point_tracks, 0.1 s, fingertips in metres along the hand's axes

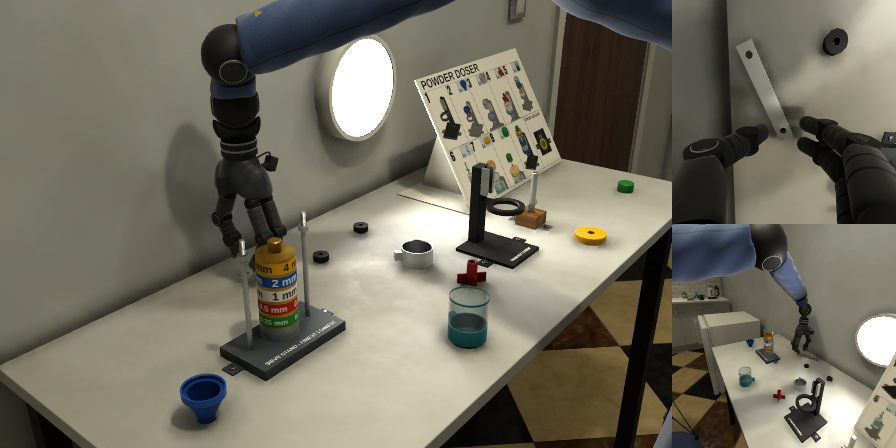R -152 48 1256, 3 91 41, 76 24 -60, 37, tips 0 -31 176, 15 30 178, -15 29 178. Base. Camera 604, -2 -91 -41
0: (241.7, 186.3, 1.207)
1: (236.5, 246.3, 1.273)
2: (259.2, 254.9, 1.238)
3 thumb: (0.000, -0.031, 0.176)
4 index: (0.015, 0.030, 0.178)
5 middle: (-0.015, 0.029, 0.178)
base: (0.000, 0.000, 0.000)

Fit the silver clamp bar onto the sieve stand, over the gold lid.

0: (243.8, 184.1, 1.221)
1: (235.0, 245.0, 1.281)
2: (263.4, 250.0, 1.260)
